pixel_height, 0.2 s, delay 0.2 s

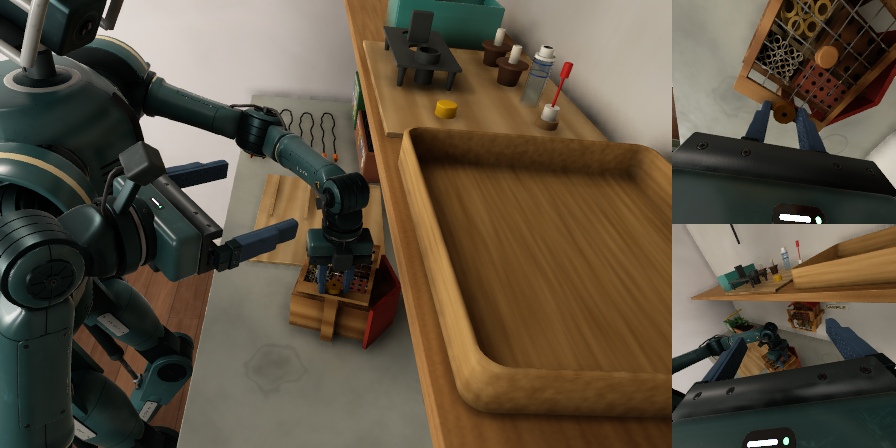R -57 317 456, 71 13 69, 69 7 -72, 110. L 70 676 717, 1 100 1, 99 -1 15, 35. Base. Camera 822, 6 60 80, 99 -11 0

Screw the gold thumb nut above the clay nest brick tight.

R248198505 L333284146500500500488 B500500500
